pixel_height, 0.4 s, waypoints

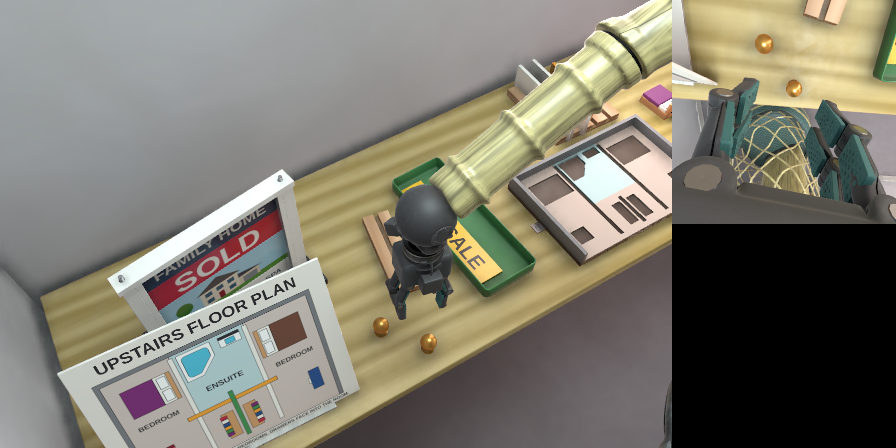R 79 950 521, -1 100 -1, 96 1 28, 58. Base. Camera 1144, -5 81 58, 100 6 0

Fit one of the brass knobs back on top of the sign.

R430329082500551499500 B500500500
